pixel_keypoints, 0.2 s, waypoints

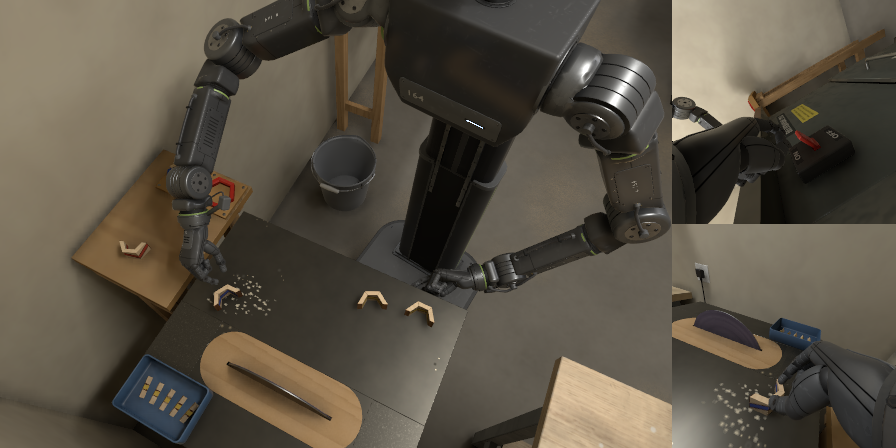R -249 106 975, 45 65 62, -45 76 -47, 8, tips 12 25 104, 13 54 106, 5 37 62, -9 34 56, -18 33 50. L 217 186 1103, -66 75 -10, 72 59 -35, 0, tips 28 -65 79, 24 -92 102, 4 -33 53, -8 -31 49, -19 -31 46. Base. Camera 1878, -2 -49 -87

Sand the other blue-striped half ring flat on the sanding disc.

R351529512390574510384587513t500500500i499500500m500500500r500500500l500500500 L621558500t500499500i500500500m500500500r500499500l501501500 B500500500
